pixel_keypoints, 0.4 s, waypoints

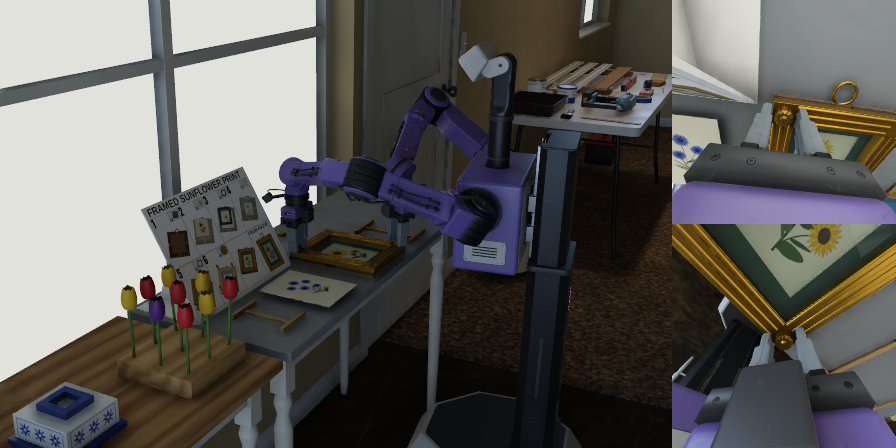R 175 45 2368, 0 94 33, -56 -28 78, 34. L -107 60 2323, 0 94 33, 50 -29 82, 34. Base. Camera 881, 0 -94 -34

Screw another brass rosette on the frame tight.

R561462500565526499555518500 L460470500467526499455535500
